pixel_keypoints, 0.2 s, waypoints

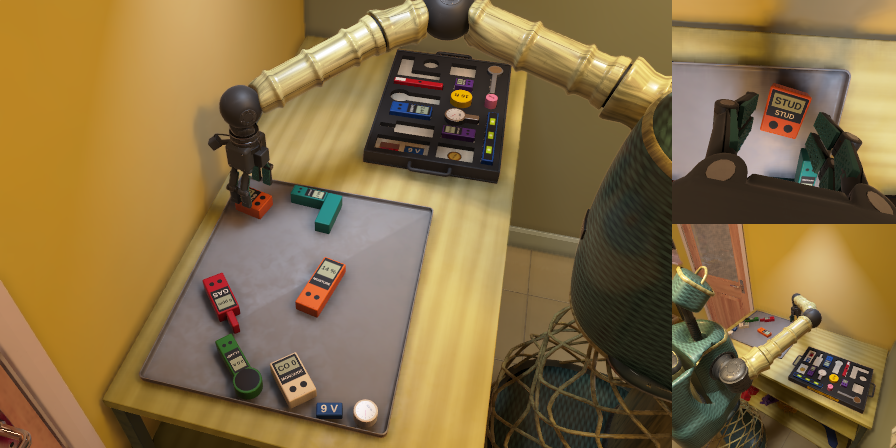R -195 -83 1481, 0 68 73, 48 -64 60, 74. Base. Camera 1899, 0 -68 -73

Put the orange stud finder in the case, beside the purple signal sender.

R410386500404464500426427500
